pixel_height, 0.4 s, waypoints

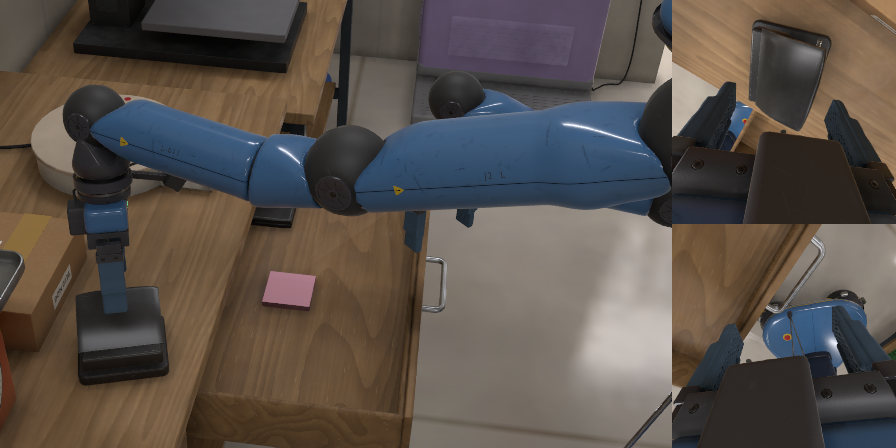R 189 903 1162, 0 100 0, 79 0 61, 94. L -250 840 950, 4 98 -20, -20 21 96, 94. Camera 1072, 2 61 79, 100 -4 0

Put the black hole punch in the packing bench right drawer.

R438228169 L118330164507500501500
